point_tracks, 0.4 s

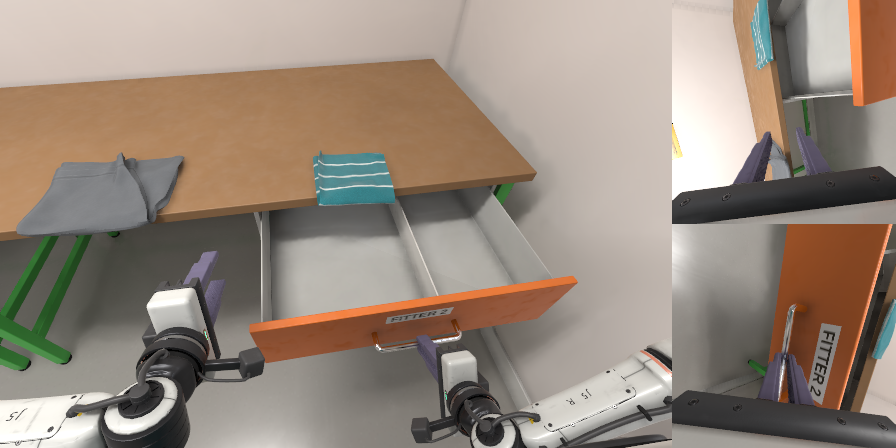R 183 252 645, -10 -12 99, -11 -98 -13, 12. L -204 80 519, -13 -39 91, 6 91 40, 45. Base. Head -9 49. Camera 1328, 0 -66 -75
0: (450.6, 380.2, 0.527)
1: (424.0, 351.6, 0.647)
2: (422.8, 337.3, 0.643)
10: (191.7, 320.1, 0.409)
11: (216.5, 287.4, 0.532)
12: (207.8, 254.4, 0.506)
base: (0.000, 0.000, 0.000)
head: (-0.151, 0.850)

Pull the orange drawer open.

0: (453.0, 387.3, 0.518)
1: (424.8, 356.3, 0.638)
2: (423.8, 347.0, 0.636)
10: (191.5, 320.2, 0.409)
11: (216.4, 287.4, 0.532)
12: (207.7, 254.4, 0.505)
